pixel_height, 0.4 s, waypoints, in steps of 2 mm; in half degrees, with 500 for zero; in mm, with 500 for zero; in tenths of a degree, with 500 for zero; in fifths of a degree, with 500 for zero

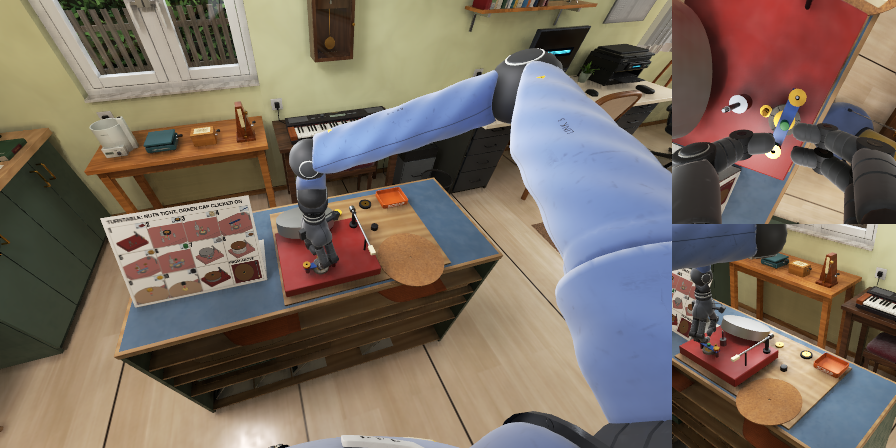R -59 695 522, 1 100 0, 58 0 -81, 19, tips 0 -22 157, 15 19 159, -15 19 159. Base. Head -7 46. Camera 1679, 0 72 69, 100 0 0

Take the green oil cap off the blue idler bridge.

R317258486500499500503t500499501i500502501m500503501 B500500500
